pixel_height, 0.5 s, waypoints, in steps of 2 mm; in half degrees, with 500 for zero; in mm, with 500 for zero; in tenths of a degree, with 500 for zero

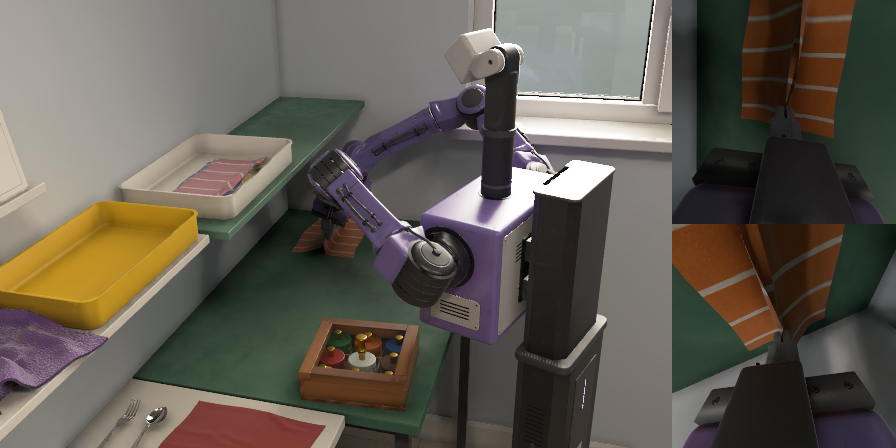R 4 878 2051, -16 90 41, -91 -30 31, 2. L -51 877 1887, -15 90 42, 90 30 -31, 2. Base. Camera 1709, -1 41 91, 100 3 0

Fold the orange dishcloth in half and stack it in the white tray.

R363202438507510517498 L338226439507511517498 B500500500
